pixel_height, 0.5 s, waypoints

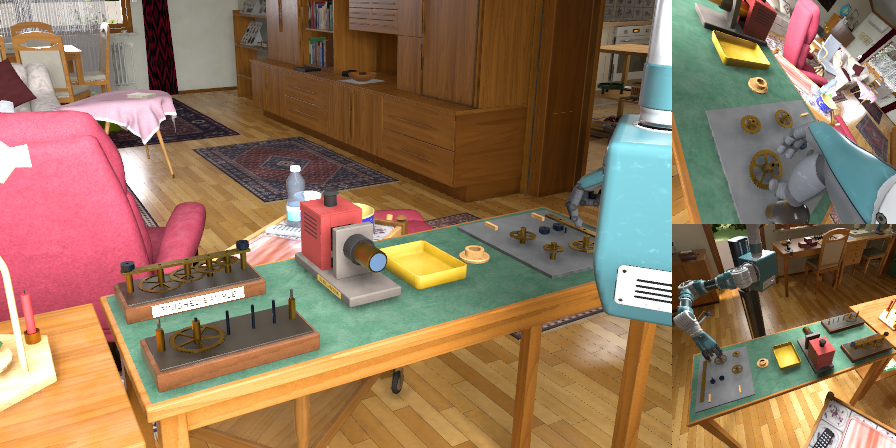R 534 479 1326, -1 100 -1, -88 0 48, 37, tips 15 21 125, 24 72 125, 6 73 125, -10 40 66, -21 39 60. Base. Camera 553, 0 34 94, 100 1 0

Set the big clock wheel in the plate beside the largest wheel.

R590223070501501500501t500500500r500500500l500500500 B500500500
